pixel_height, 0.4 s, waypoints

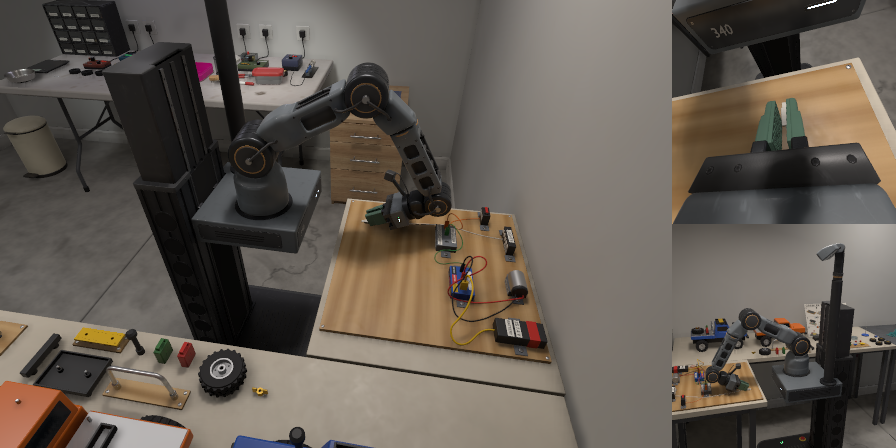R 96 685 877, -87 46 19, 22 0 98, 10. Base. Camera 707, 0 63 78, 100 1 0

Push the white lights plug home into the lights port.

R376211047507491489490 B500500500
